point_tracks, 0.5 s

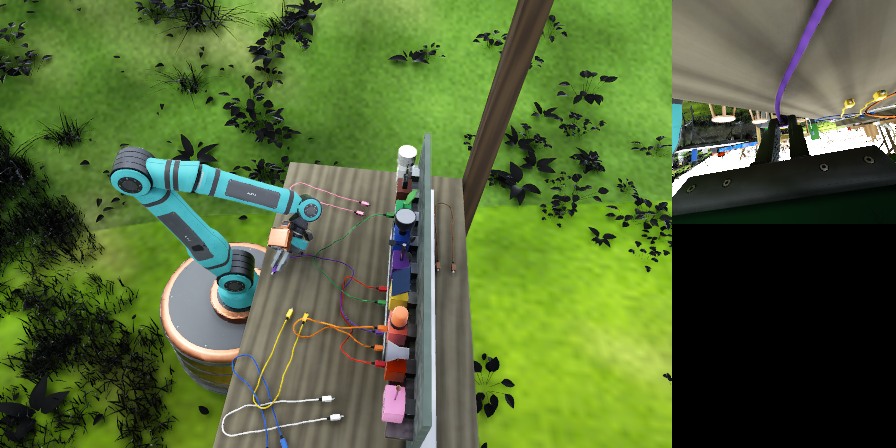R -200 143 1608, -47 88 5, 82 45 -35, 13. Base. Camera 2198, 2 -64 -77
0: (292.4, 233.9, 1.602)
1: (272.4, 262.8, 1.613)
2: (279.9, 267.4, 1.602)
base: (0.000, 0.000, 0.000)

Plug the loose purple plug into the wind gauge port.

0: (279.9, 242.0, 1.524)
1: (275.6, 278.9, 1.529)
2: (281.8, 279.2, 1.528)
